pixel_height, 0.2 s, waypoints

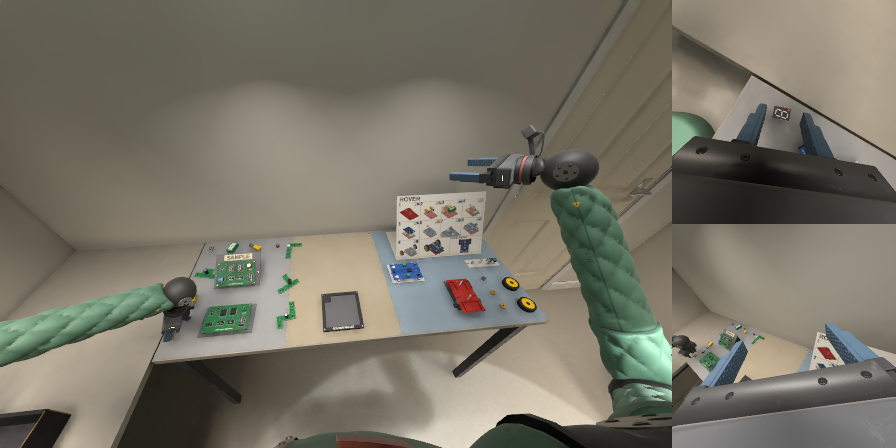R 362 308 574, -66 34 67, 72 1 70, 110. L -582 795 330, -49 85 -21, -40 0 92, 48. Base. Camera 841, 0 67 74, 100 0 0

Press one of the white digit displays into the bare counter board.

R463168532500500500500 L166333031500500500494 B500500500
